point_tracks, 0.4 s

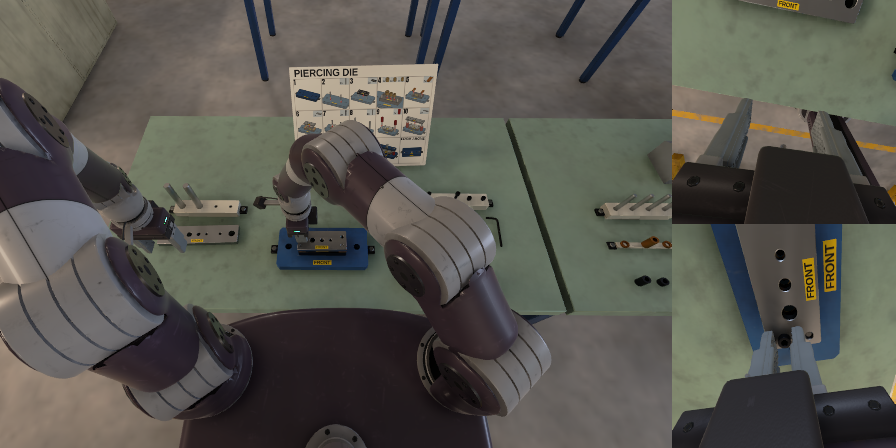R -90 27 882, 0 49 87, 1 87 -49, 17. L -380 48 740, 0 49 87, 100 -1 0, 63. Base. Head -1 61. Camera 1726, 0 -48 -88
0: (296.2, 209.4, 0.777)
1: (301.3, 227.0, 0.891)
2: (300.7, 239.4, 0.872)
10: (136.4, 216.9, 0.636)
11: (183.1, 244.1, 0.741)
12: (145.9, 244.6, 0.740)
base: (0.000, 0.000, 0.000)
head: (-0.012, 1.066)

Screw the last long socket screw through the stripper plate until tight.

0: (302.6, 202.7, 0.760)
1: (305.9, 221.4, 0.874)
2: (307.0, 233.8, 0.856)
head: (-0.013, 1.066)
